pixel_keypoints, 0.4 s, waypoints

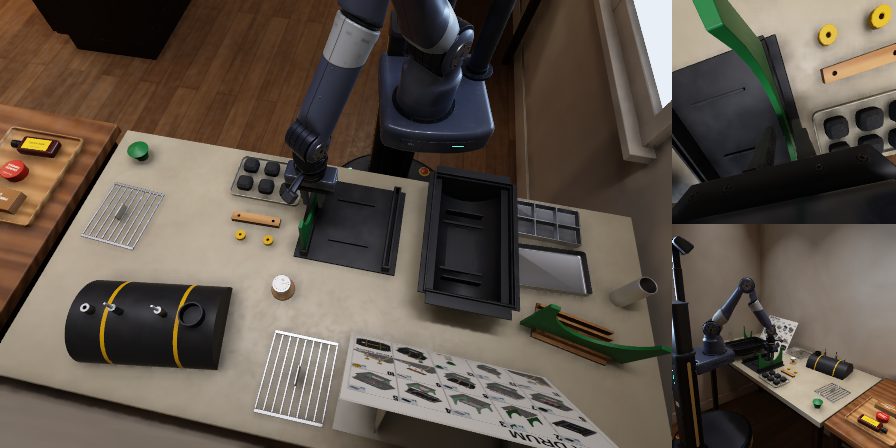R -55 -57 929, -1 46 89, -98 -18 9, 26. Base. Camera 1630, 1 -47 -88

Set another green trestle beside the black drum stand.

R475381391490435404466431403 B500500500
